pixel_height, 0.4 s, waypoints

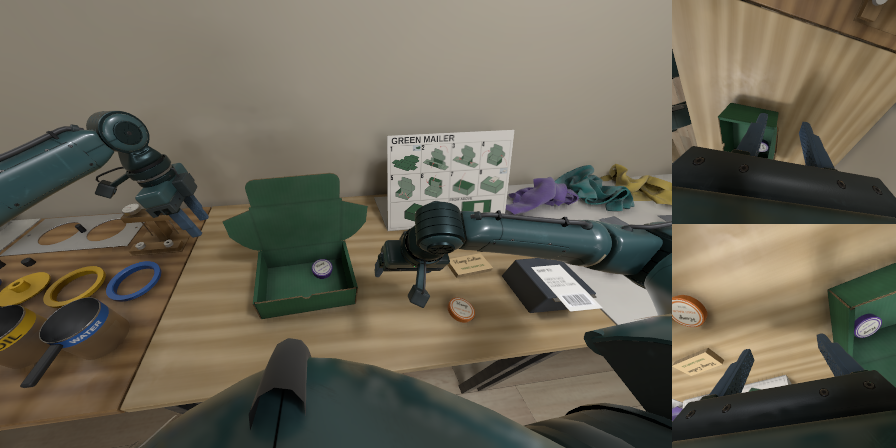R 144 424 298, -2 95 31, -100 -1 -2, 88. L -310 342 370, 19 98 3, -15 0 99, 45. Base. Head -10 43. Camera 535, 0 68 73, 100 0 0

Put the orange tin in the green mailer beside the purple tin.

R465291093494513499500 L197222192 E501500
